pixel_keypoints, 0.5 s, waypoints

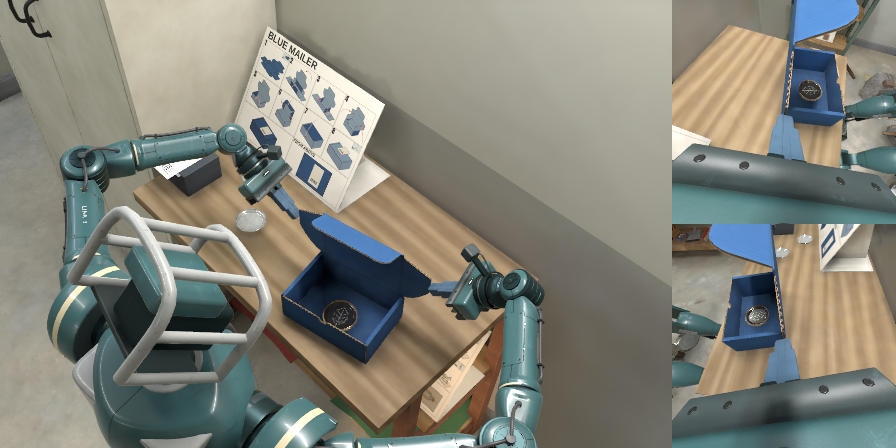R 201 131 1427, -62 6 79, 53 -71 47, 0. L -92 -25 1559, 63 74 22, -62 65 -44, 0. Base. Camera 1340, 0 -65 -76

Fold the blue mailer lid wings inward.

R638607494588613493594598495 L417430493451497492457488492 B500500500
